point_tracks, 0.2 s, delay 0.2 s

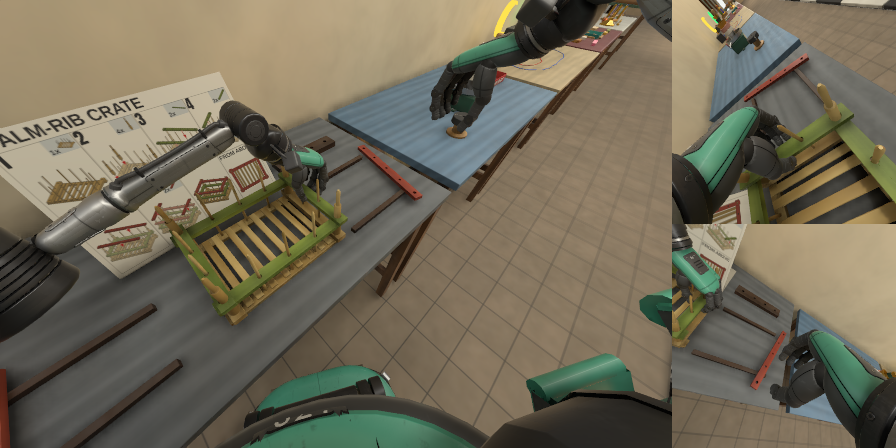R 215 -200 422, -3 63 78, -55 -66 51, 40, tips 14 19 124, 21 74 125, 4 74 125, -12 75 122, -28 77 109. L -59 -74 537, -2 64 77, -75 49 -43, 25, tips 15 -25 125, 21 -65 125, 4 -65 124, -13 -63 121, -28 -62 109. Base. Head -14 44. Camera 465, 3 -62 -78
0: (484.4, 35.8, 0.329)
1: (462.6, 124.0, 0.407)
2: (436.9, 110.6, 0.438)
3: (0.014, 0.019, 0.124)
4: (0.021, 0.074, 0.125)
5: (0.004, 0.074, 0.125)
6: (-0.012, 0.075, 0.122)
7: (-0.028, 0.077, 0.109)
10: (306.6, 146.7, 0.445)
11: (302.7, 196.0, 0.527)
12: (317.7, 188.0, 0.547)
13: (0.015, -0.025, 0.125)
14: (0.021, -0.065, 0.125)
15: (0.004, -0.065, 0.124)
16: (-0.013, -0.063, 0.121)
17: (-0.028, -0.062, 0.109)
base: (0.000, 0.000, 0.000)
head: (-0.237, 0.772)

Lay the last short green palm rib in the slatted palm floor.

0: (484.5, 35.6, 0.328)
1: (462.7, 124.0, 0.406)
2: (436.9, 110.5, 0.437)
3: (0.015, 0.019, 0.124)
10: (301.9, 112.0, 0.391)
11: (295.4, 174.7, 0.469)
12: (318.0, 163.8, 0.496)
13: (0.015, -0.019, 0.124)
14: (0.021, -0.074, 0.125)
15: (0.004, -0.074, 0.124)
16: (-0.013, -0.074, 0.122)
17: (-0.028, -0.075, 0.109)
